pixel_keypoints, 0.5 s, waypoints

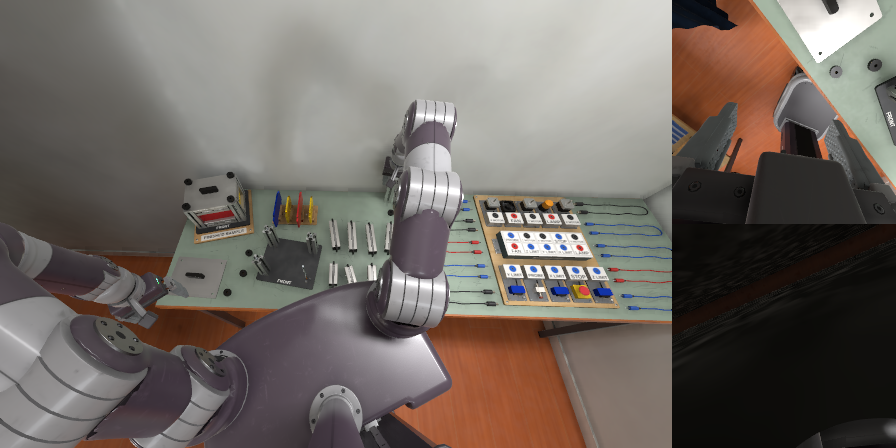R 216 -159 973, 4 34 94, 97 21 -11, 52. L -440 205 655, -1 49 87, 79 -53 31, 94. Base. Camera 888, 0 -49 -87

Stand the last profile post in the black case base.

R561415519545437517564443517 L296600500 B500500500
